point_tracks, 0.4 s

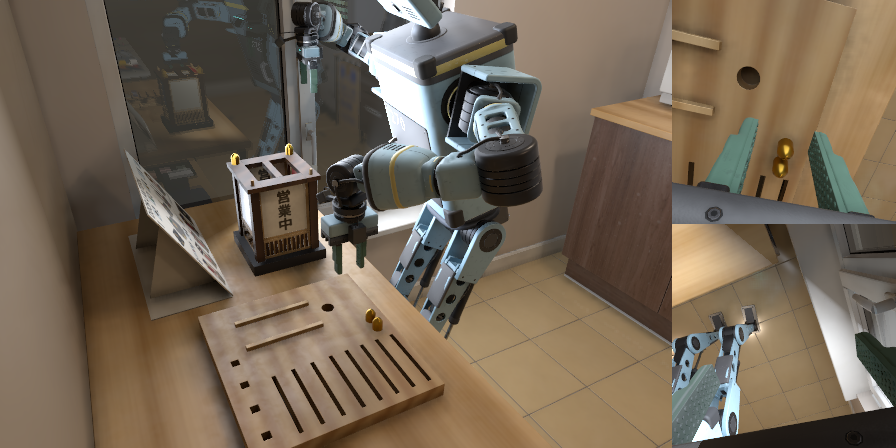R -87 -446 1628, 1 87 49, -31 -46 83, 110. L 29 88 1100, 1 87 49, 90 -22 38, 42. Base. Camera 757, -1 -87 -49
0: (306.2, 44.0, 1.569)
1: (313.3, 88.2, 1.574)
2: (302.6, 78.6, 1.682)
10: (348.5, 214.6, 1.041)
11: (361.1, 260.0, 1.112)
12: (335.5, 267.3, 1.088)
base: (0.000, 0.000, 0.000)

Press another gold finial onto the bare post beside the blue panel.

10: (371.9, 242.9, 1.016)
11: (383.4, 287.6, 1.086)
12: (357.7, 295.7, 1.062)
